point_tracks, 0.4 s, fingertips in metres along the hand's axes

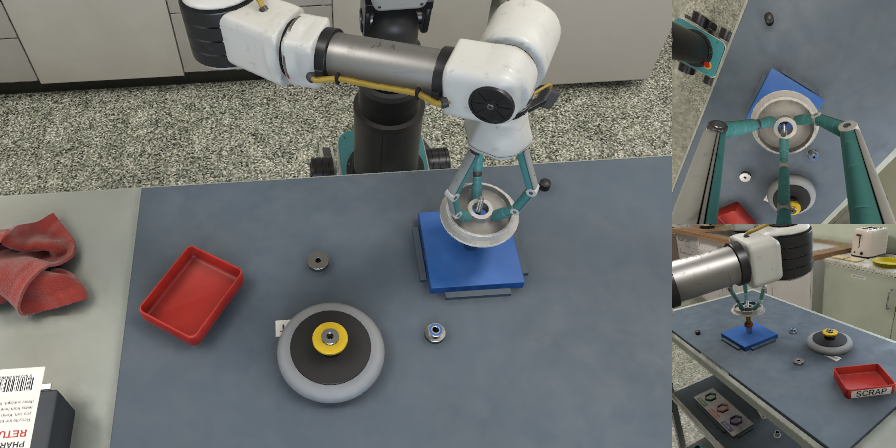R 203 -23 1000, 2 59 81, 7 81 -59, 30, tips 0 -20 199, 20 12 199, -18 11 199. Camera 928, -2 -59 -81
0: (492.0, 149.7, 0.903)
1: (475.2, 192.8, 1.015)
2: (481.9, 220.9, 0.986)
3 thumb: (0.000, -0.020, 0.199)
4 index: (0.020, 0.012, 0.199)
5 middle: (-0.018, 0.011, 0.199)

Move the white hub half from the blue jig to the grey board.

0: (478.4, 107.8, 0.860)
1: (463.1, 161.5, 0.967)
2: (467.8, 181.7, 0.946)
3 thumb: (0.000, -0.006, 0.194)
4 index: (0.002, 0.002, 0.193)
5 middle: (0.000, 0.001, 0.193)
